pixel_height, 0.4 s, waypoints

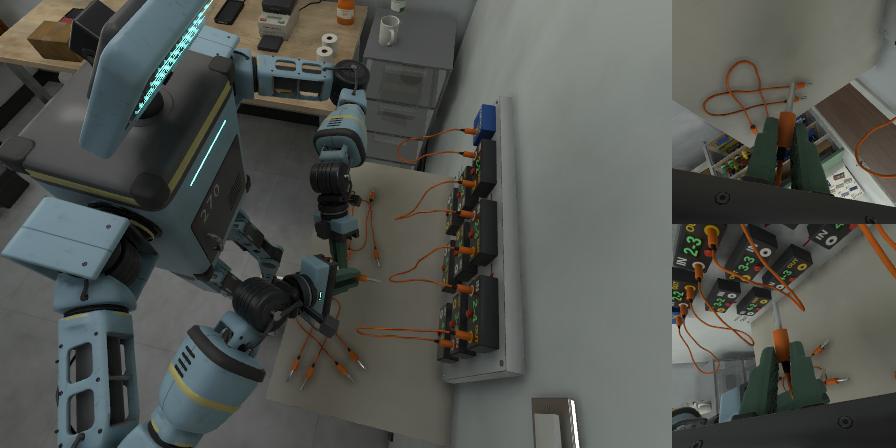R 35 623 213, 72 56 40, -16 70 -70, 13. L 12 729 288, 11 74 -66, 60 -58 -55, 13. Base. Camera 896, 0 88 47, 100 0 0

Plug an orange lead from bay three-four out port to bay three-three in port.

R364280207511500497487 L347251188502509468488 B500500500
